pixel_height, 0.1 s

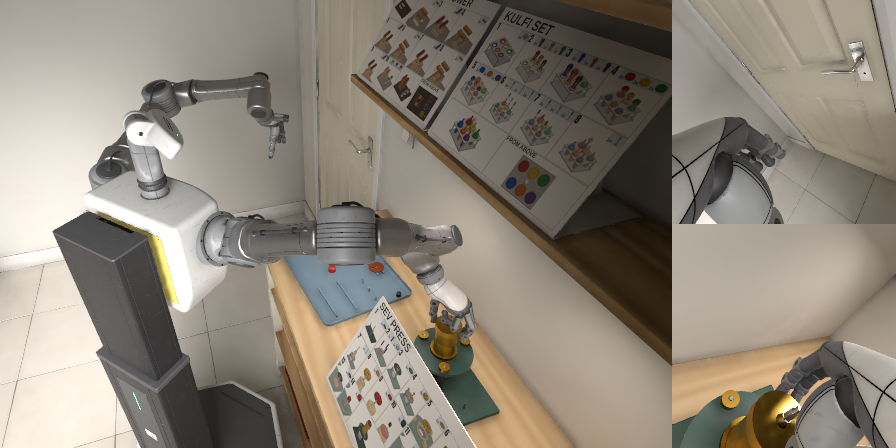R 289 885 785, 0 100 1, 80 1 -60, 59, tips 12 13 134, 26 88 136, 7 88 135, -11 43 68. L -210 765 1519, 0 100 0, -16 0 -99, 104, tips 9 10 133, 25 -112 135, 6 -113 135, -11 -113 131. Base. Camera 1083, 0 59 81, 100 -1 0

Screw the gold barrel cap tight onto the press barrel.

R448324198499554500485t502525496i499487498m500487497r500500498 L276146318 B500500500
